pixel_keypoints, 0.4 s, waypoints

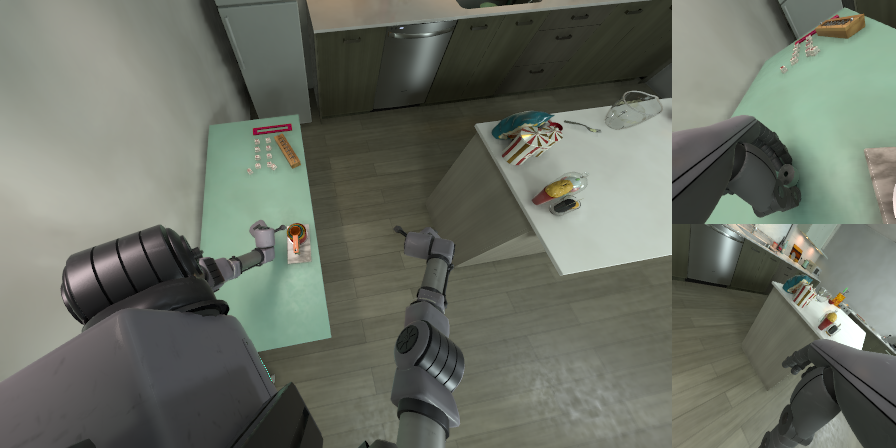R 316 74 867, 0 40 92, 81 -54 24, 96, tips 15 -12 123, 26 105 124, 5 106 125, -16 106 122, -40 102 103. L -332 46 1084, 0 40 92, 64 70 -31, 29, tips 15 -23 125, 22 -67 126, 5 -66 126, -11 -40 66, -27 -38 59. Base. Camera 1030, 0 -40 -92

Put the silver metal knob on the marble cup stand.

R592510500 L423498500433515503429509496t500493500i499508500m500510500r500499500l500500500 B500500500
